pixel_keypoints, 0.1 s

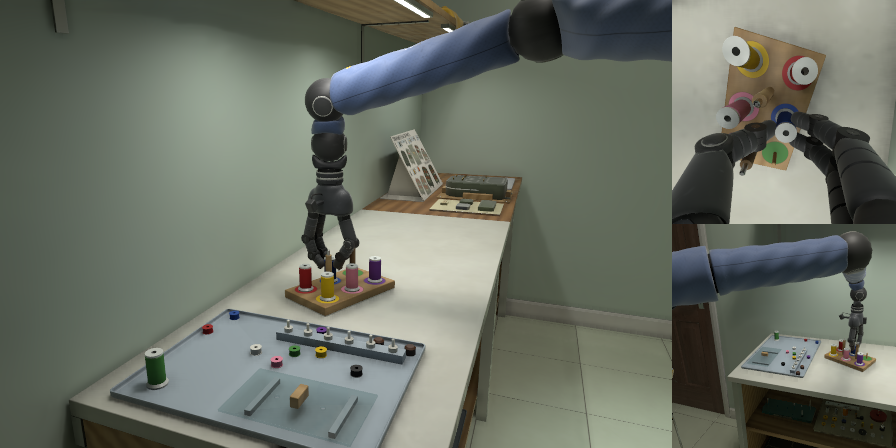R -11 81 1146, 1 97 26, -82 -14 56, 15, tips 0 -20 176, 15 18 178, -15 17 178. Base. Camera 450, -1 -97 -26

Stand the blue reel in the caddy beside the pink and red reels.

R493475500498552503490550496t500501500i500499500m500499500
